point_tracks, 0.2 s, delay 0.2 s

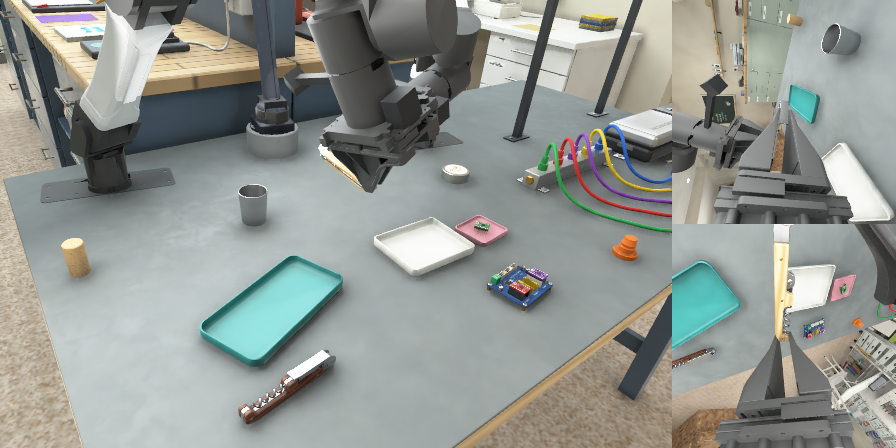R 40 -51 552, 36 75 56, 66 -63 42, 13. L 9 -123 648, -69 59 -42, 20 71 68, 11. Camera 383, 5 -85 -53
0: (332.4, 84.0, 0.485)
1: (360.7, 187.4, 0.545)
2: (378.7, 170.5, 0.559)
10: (398.2, 89.2, 0.698)
11: (344.1, 141.0, 0.659)
12: (339.8, 121.9, 0.638)

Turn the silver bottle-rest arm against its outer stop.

0: (330.7, 84.2, 0.485)
1: (361.0, 185.1, 0.548)
2: (373.4, 173.3, 0.558)
10: (363.2, 86.0, 0.726)
11: (331.2, 139.1, 0.663)
12: (327.3, 123.1, 0.646)
